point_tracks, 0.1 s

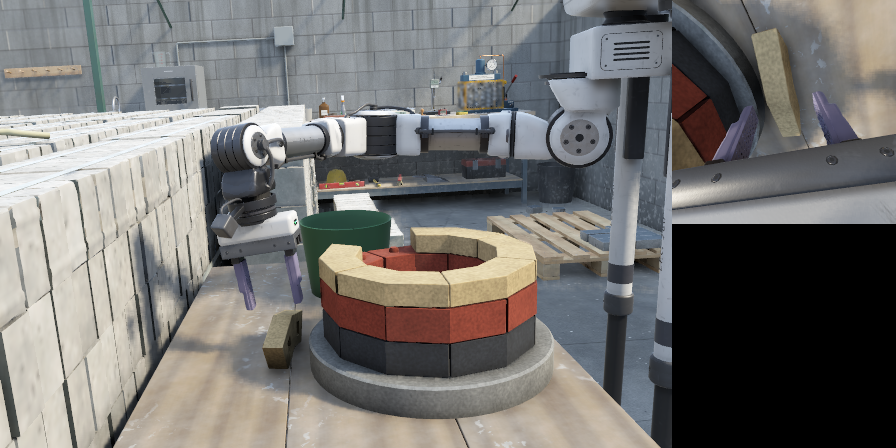R -92 108 908, 19 96 20, -97 16 17, 62. Base. Camera 389, -5 -97 -22
0: (255.1, 218.2, 0.885)
1: (299.3, 292.7, 0.901)
2: (246.3, 300.2, 0.915)
base: (0.000, 0.000, 0.000)

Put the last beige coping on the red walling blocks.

0: (255.4, 220.4, 0.886)
1: (299.5, 294.7, 0.903)
2: (246.6, 302.2, 0.917)
